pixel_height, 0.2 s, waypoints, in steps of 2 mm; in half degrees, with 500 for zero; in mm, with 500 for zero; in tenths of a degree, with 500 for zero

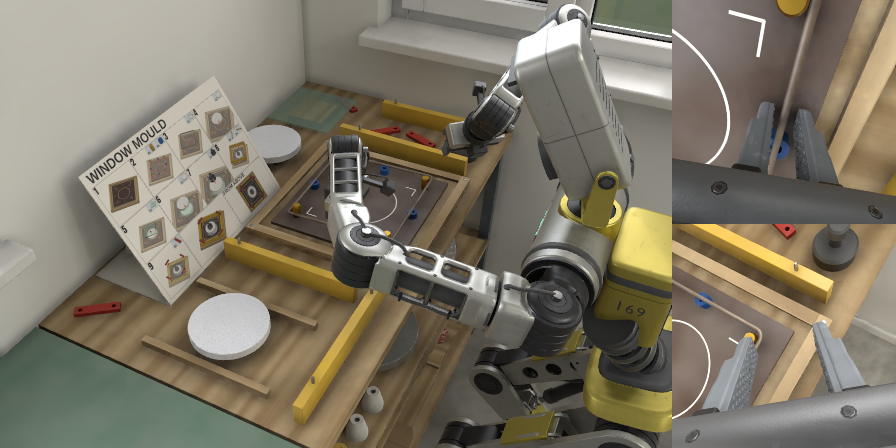R 249 848 1261, -16 76 63, 97 0 24, 48. L 10 956 1117, 3 100 5, -45 6 -89, 18. Base. Camera 1773, -1 64 77, 100 2 0

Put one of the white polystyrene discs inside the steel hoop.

R458147463500499501500 L348230408500500500500
